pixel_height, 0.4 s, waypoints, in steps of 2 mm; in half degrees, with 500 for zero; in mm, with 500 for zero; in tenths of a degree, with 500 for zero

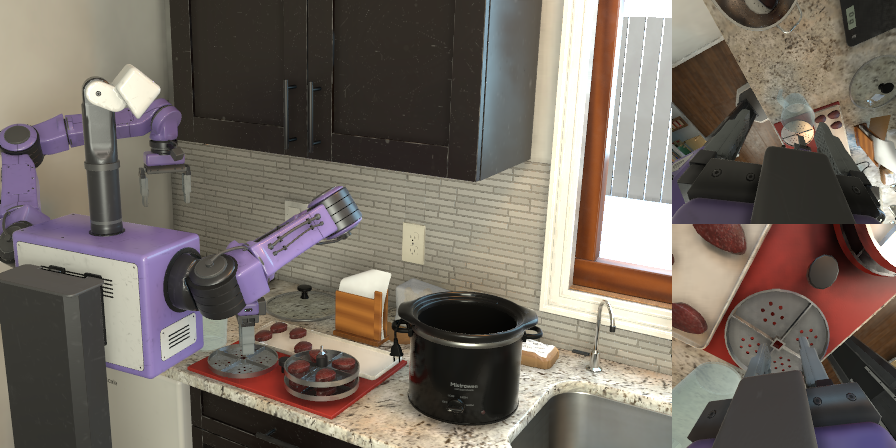R -208 810 1791, 0 100 -1, 24 -1 -97, 42. L -427 504 1996, 0 100 0, 92 0 39, 94. Base. Camera 1780, 0 27 96, 100 -1 0

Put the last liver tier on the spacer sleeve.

R242344483501505501500 L165199638
